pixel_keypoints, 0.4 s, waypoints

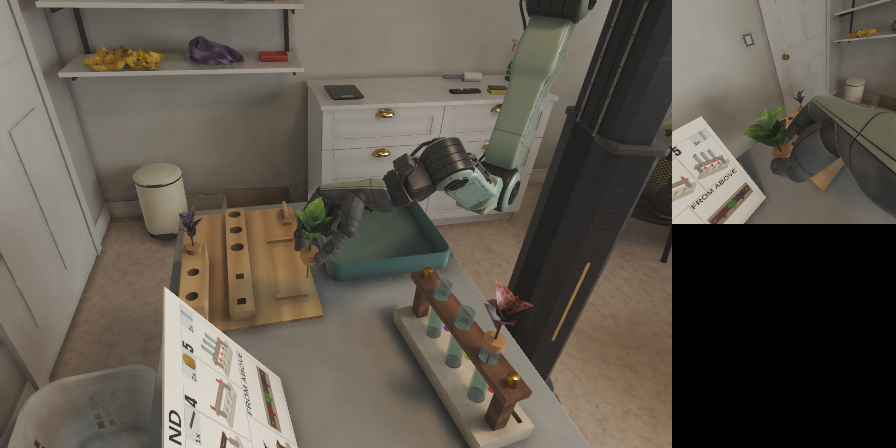R -42 40 720, -54 84 -7, -72 -41 56, 15, tips 19 31 149, 21 77 150, 8 54 76, -14 52 67. Base. Camera 671, 3 -83 -56

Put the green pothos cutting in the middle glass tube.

R571450466535545472526536461t500502499i500498500m500499506r500498505 B500500500
